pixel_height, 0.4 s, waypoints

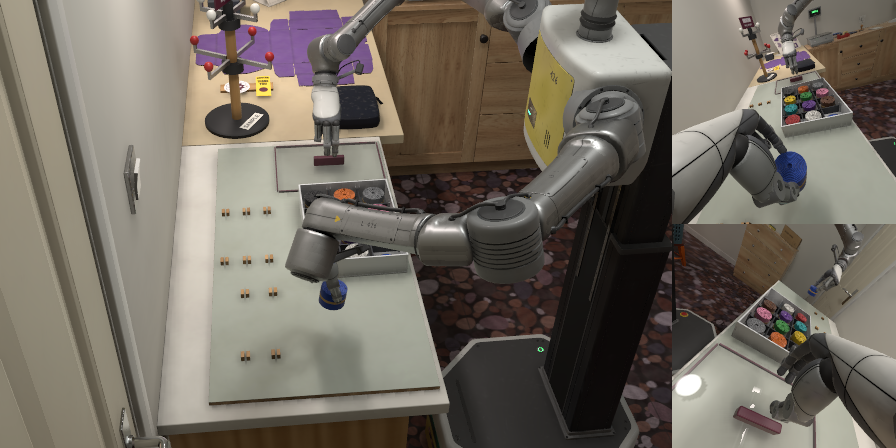R -8 1117 1731, -1 100 0, -1 0 -100, 36, tips 14 25 134, 25 80 136, 7 75 135, -11 44 71. L -4 1071 1161, 29 95 14, 38 2 -93, 30, tips 13 -18 134, 17 -79 135, 7 -49 68, -11 -47 60. Base. Camera 1217, 0 62 78, 100 0 0

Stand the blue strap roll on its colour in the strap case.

R328149062500488499489t500508499i500492499m500494499r500500498 L356252145496551500485t502482497i502517496m500500500r500500500 B500500500
